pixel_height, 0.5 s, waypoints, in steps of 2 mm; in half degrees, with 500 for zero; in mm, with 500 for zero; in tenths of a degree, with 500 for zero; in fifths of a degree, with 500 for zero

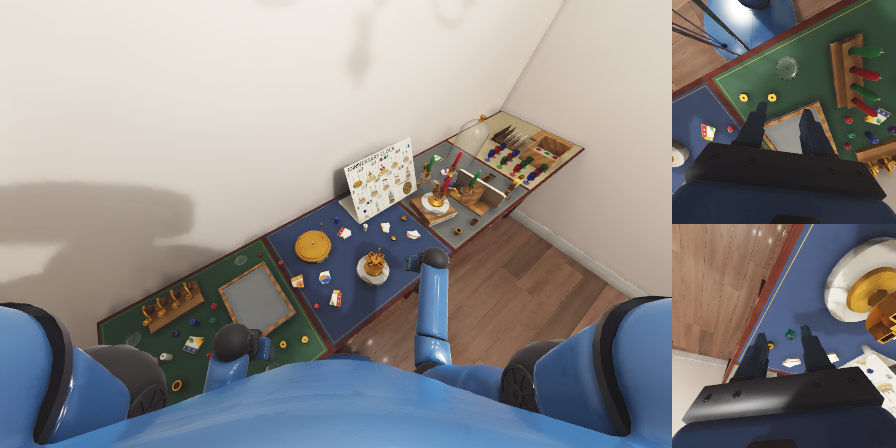R 312 818 368, 8 95 29, -97 0 25, 46. L -218 753 73, 0 100 0, -100 0 -1, 47. Base. Head -1 54. Camera 1718, 0 81 58, 100 0 0

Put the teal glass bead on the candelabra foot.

R410254416500501500500 L261352482500500500500 B500500500
